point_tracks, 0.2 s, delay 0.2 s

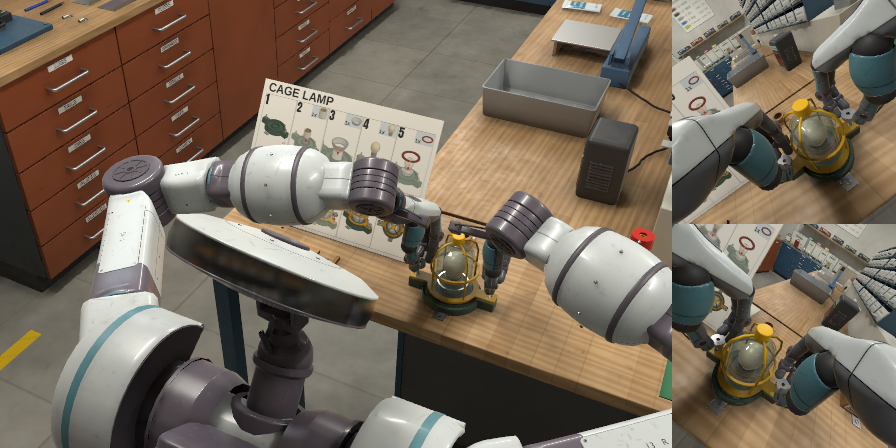R 294 104 1434, -6 78 62, 33 -57 75, 17, tips 21 39 153, 34 76 155, 9 77 154. L 163 66 1489, 7 82 58, -58 50 -64, 16, tips 21 -40 153, 34 -75 155, 9 -77 154. Base. Camera 1021, -1 -80 -60
0: (504.3, 228.6, 1.360)
1: (489.7, 284.4, 1.420)
2: (493.2, 272.2, 1.448)
3: (0.021, 0.039, 0.153)
4: (0.034, 0.076, 0.155)
5: (0.009, 0.077, 0.154)
10: (418.3, 205.9, 1.420)
11: (413.8, 261.7, 1.477)
12: (423.3, 251.9, 1.500)
13: (0.021, -0.040, 0.153)
14: (0.034, -0.075, 0.155)
15: (0.009, -0.077, 0.154)
base: (0.000, 0.000, 0.000)

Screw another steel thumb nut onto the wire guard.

0: (503.5, 230.1, 1.362)
1: (489.7, 283.3, 1.427)
2: (491.7, 276.0, 1.444)
3: (0.022, 0.042, 0.152)
4: (0.033, 0.073, 0.154)
5: (0.009, 0.076, 0.154)
10: (417.4, 206.1, 1.421)
11: (415.0, 259.8, 1.483)
12: (420.6, 254.0, 1.497)
13: (0.021, -0.044, 0.152)
14: (0.034, -0.073, 0.154)
15: (0.009, -0.076, 0.153)
